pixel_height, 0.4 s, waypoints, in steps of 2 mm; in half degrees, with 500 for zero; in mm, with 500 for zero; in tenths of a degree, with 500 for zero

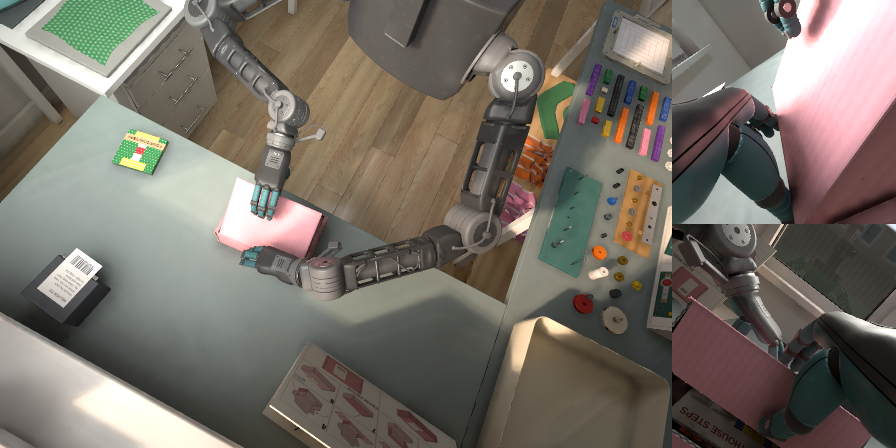R -37 893 373, -11 91 -41, -23 -42 -88, 63, tips 16 7 125, 21 85 125, 4 85 126, -13 86 121. L -40 983 254, -20 97 12, 92 23 -33, 95, tips 14 8 124, 20 -102 125, 4 -103 125, -13 -103 122. Base. Camera 1814, 12 93 34, 99 -13 0

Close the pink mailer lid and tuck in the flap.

R272206451501500500496t501503500i500500500m499500500r500500500 L268261415500500500501t503501501i502500500m500500500 B500500500
